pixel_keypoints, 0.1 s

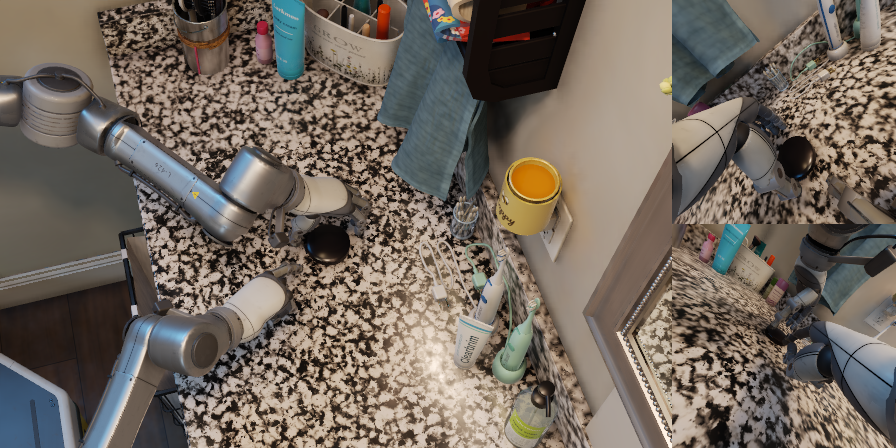R -95 130 1537, 24 26 94, 67 -74 3, 0, tips 27 85 102, 31 118 131, 6 44 71, -11 41 63. L -14 16 1572, -2 49 87, -93 30 -20, 87, tips 10 1 133, 25 -103 135, 6 -103 135, -11 -103 131. Camera 1413, 1 -50 -86

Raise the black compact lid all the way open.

R417594507437623506446609506t500500500i500500500m500500499r500500500 L492467511462537511520509510t500500500m500500500r500500500
